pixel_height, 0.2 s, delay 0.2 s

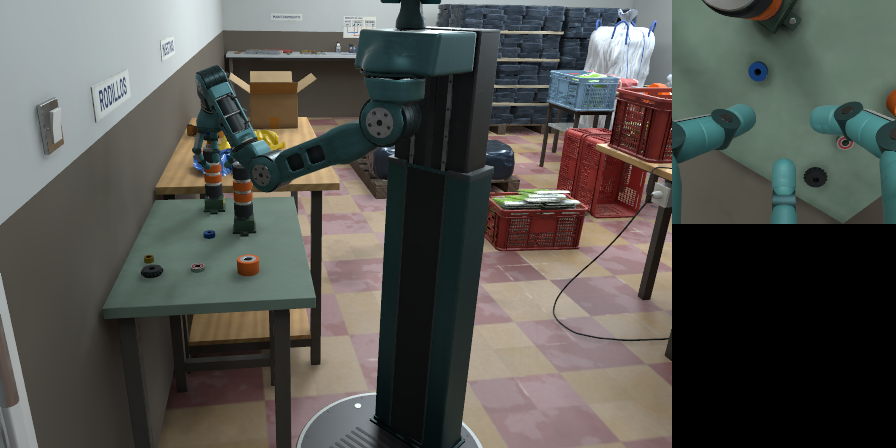R -317 399 1495, 0 100 8, 24 7 -97, 43, tips 0 -31 152, 25 15 151, -25 15 152. Base. Camera 636, 1 36 93, 100 -2 0

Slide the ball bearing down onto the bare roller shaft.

R206193170494496497505t500499501i502502501m497502501 B500500500
